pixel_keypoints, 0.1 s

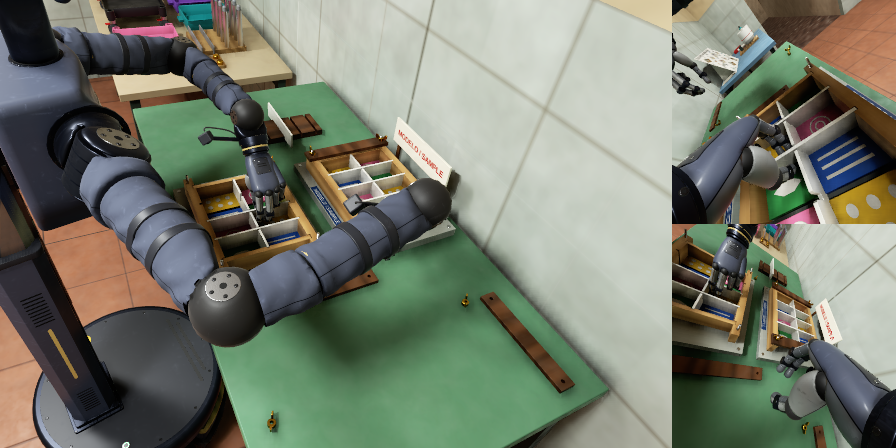R 94 39 891, -9 73 68, -3 -69 73, 30, tips 15 24 124, 24 69 125, 6 69 125, -10 40 66, -21 39 60. L -176 -26 1102, -7 76 64, -45 -60 66, 18, tips 15 -31 125, 24 -63 125, 7 -63 126, -10 -41 63, -21 -39 59. Base. Camera 801, 9 -73 -68

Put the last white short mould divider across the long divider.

R560457500550542502547517498t500500500i500500500m500500500r500500500l499500499 L422418500t499501500i500500500m500500500r500500502l500500501 B500500500
